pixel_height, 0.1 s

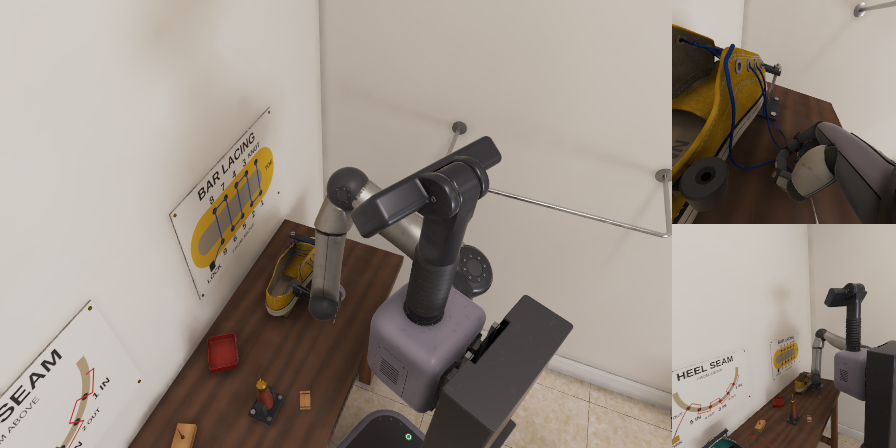R -34 1081 742, -37 89 28, 68 5 73, 0, tips 14 35 91, 16 41 91, 6 38 53, -8 36 47. Base. Camera 1098, 0 73 69, 100 0 0

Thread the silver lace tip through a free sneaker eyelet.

R324292016502497503501t505524481i506479479m500500500r500499500 B500500500
